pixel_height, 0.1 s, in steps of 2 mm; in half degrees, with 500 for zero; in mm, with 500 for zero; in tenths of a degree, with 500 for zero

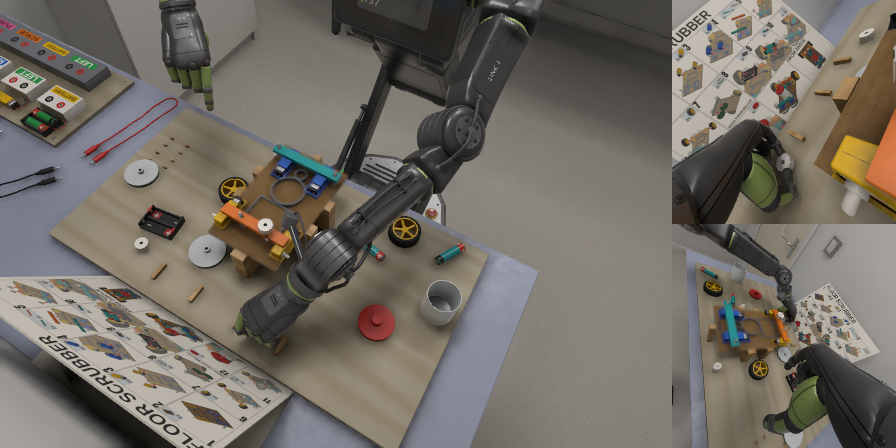R -227 593 671, 0 100 0, 24 0 -97, 50, tips 15 3 125, 15 91 125, 6 44 74, -10 40 66, -22 39 59. L -109 792 281, -8 100 -5, 87 9 48, 10, tips 18 -28 107, 18 -63 109, 7 -44 66, -9 -40 59, -21 -39 53. Base. Camera 1639, 2 85 53, 100 -2 0

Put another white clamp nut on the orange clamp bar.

R206086523500500500500 L261316447500500500490t500492496i502511495m500500498r499499499l500500499
